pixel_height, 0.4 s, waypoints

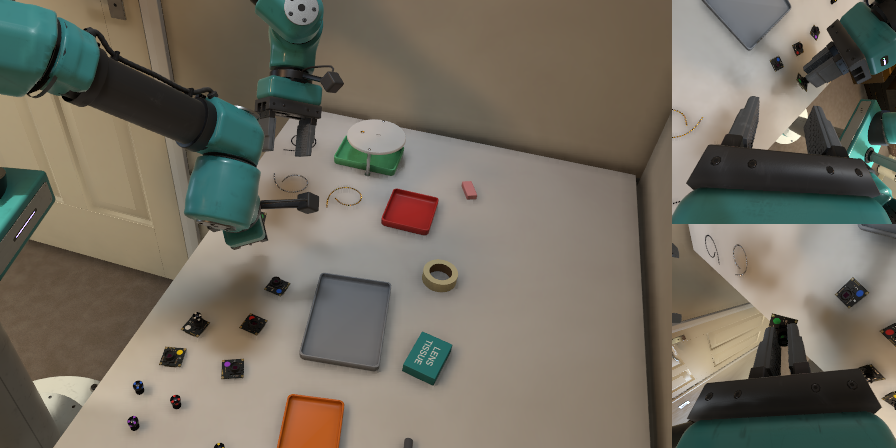R -116 637 703, 6 78 63, 28 59 -76, 13. L -66 576 814, -6 74 -66, -85 -39 -36, 57. Camera 765, 2 67 74, 100 -3 0

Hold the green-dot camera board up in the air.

R259223154559543552487 L288168183450538455500
